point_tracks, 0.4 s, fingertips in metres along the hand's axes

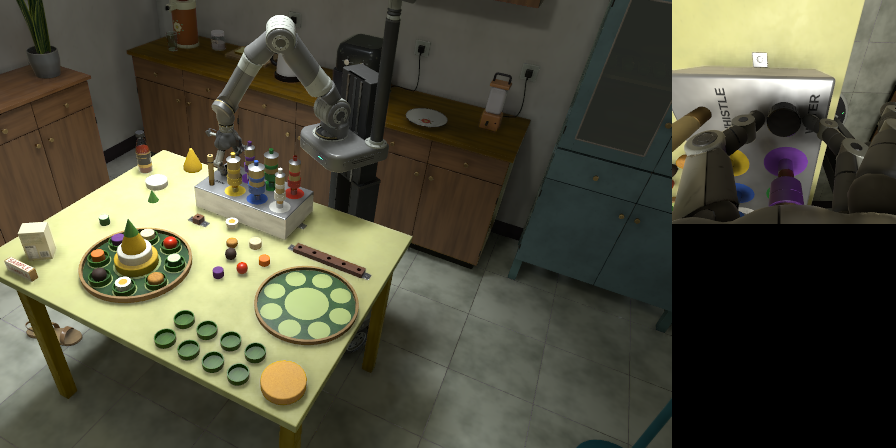R -459 -244 2182, -7 79 60, 46 -51 73, 52, tips 0 -39 176, 30 123 159, 0 36 178, -30 122 159. Base. Camera 2133, 8 -79 -60
0: (226.4, 141.0, 2.110)
1: (222.7, 169.6, 2.156)
2: (233.0, 162.5, 2.208)
3 thumb: (0.000, -0.039, 0.176)
4 index: (0.030, 0.123, 0.159)
5 middle: (0.000, 0.036, 0.178)
6 ring: (-0.030, 0.122, 0.159)
base: (0.000, 0.000, 0.000)

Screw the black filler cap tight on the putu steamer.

0: (226.6, 140.7, 2.111)
1: (229.8, 169.7, 2.159)
2: (226.1, 161.9, 2.207)
3 thumb: (0.000, -0.035, 0.176)
4 index: (0.030, 0.124, 0.157)
5 middle: (0.000, 0.033, 0.178)
6 ring: (-0.030, 0.124, 0.157)
